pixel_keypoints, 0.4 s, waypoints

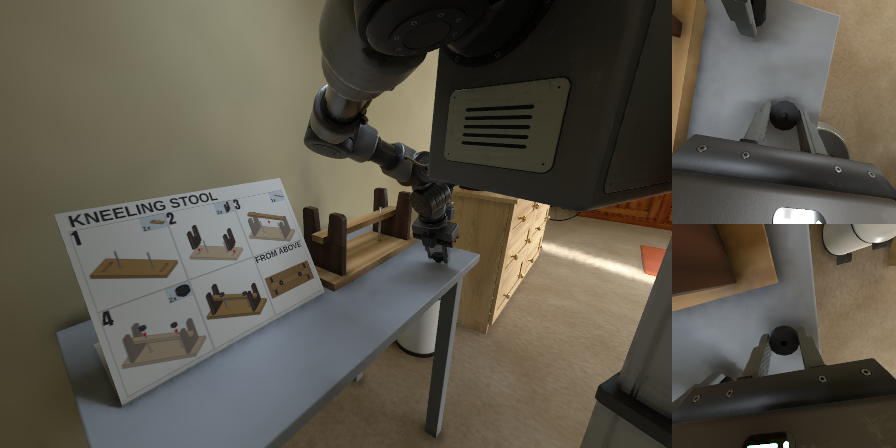R 326 49 981, 1 95 32, 68 -24 69, 36. L 292 91 854, 31 75 59, 73 21 -65, 37. Base. Camera 393, 0 -95 -32

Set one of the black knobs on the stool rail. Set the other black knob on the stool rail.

R611443456606501473606497451 L579473479587524499579522469 B500500500
